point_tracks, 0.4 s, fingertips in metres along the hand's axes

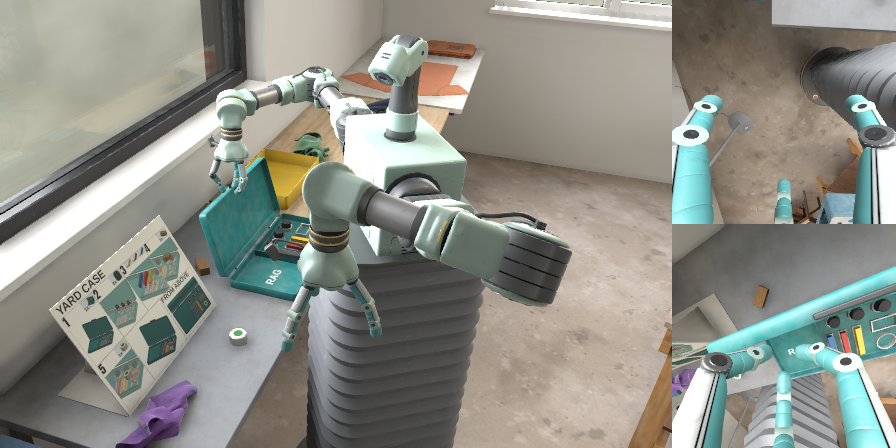R -302 -106 1730, -7 90 42, 94 -8 33, 31, tips 0 -24 146, 20 12 146, -21 12 147. L -16 155 966, -4 86 52, -26 -51 82, 142, tips 0 82 147, 71 -41 147, -71 -41 147. Base. Camera 1079, 4 -86 -52
0: (230.6, 146.9, 1.679)
1: (221.8, 187.1, 1.721)
2: (239.4, 186.1, 1.738)
3 thumb: (0.000, -0.024, 0.146)
4 index: (0.020, 0.012, 0.146)
5 middle: (-0.021, 0.012, 0.147)
10: (327.3, 257.6, 0.904)
11: (313.5, 288.9, 1.033)
12: (338.2, 353.2, 0.899)
13 thumb: (0.000, 0.082, 0.147)
14 index: (0.071, -0.041, 0.147)
15 middle: (-0.071, -0.041, 0.147)
base: (0.000, 0.000, 0.000)

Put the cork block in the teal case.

0: (187.7, 154.8, 1.685)
1: (184.5, 193.2, 1.743)
2: (200.5, 194.9, 1.730)
5 middle: (-0.021, 0.011, 0.147)
10: (327.0, 257.6, 0.904)
11: (313.3, 288.8, 1.033)
12: (337.9, 353.2, 0.900)
